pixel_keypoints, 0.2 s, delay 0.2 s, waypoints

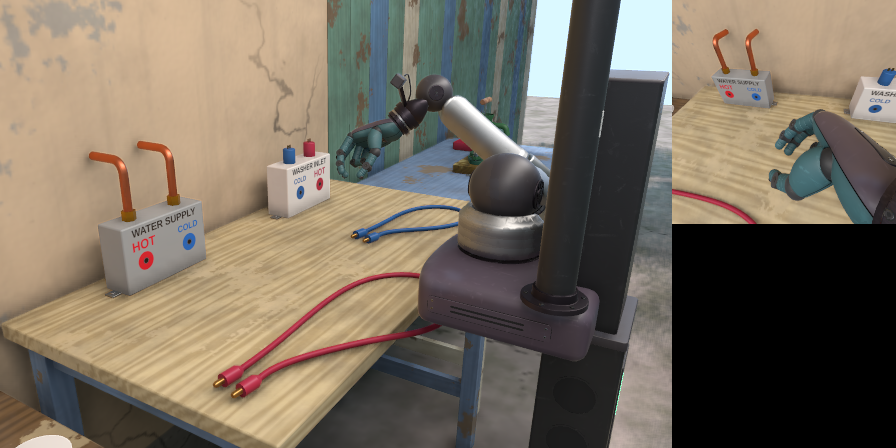R 34 -110 1205, -34 91 -23, -82 -17 55, 27, tips 15 26 124, 24 68 125, 6 68 125, -10 40 66, -21 39 59. Base. Camera 521, 0 -94 -34

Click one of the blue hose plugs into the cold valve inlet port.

R541362574537438588517432588t500499500i500500500m500499500r500500501l500500500 B500500500
